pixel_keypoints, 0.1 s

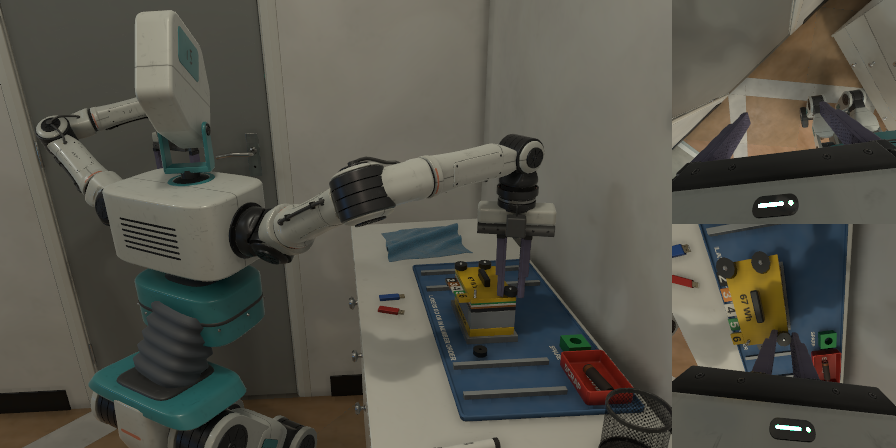R 327 122 998, 6 93 36, 96 5 -27, 24. L -460 -110 1592, 6 93 37, 85 14 -50, 128. Base. Camera 610, -6 -93 -37

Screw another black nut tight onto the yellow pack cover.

R676507500663591507682599493 L340385500 B500500500
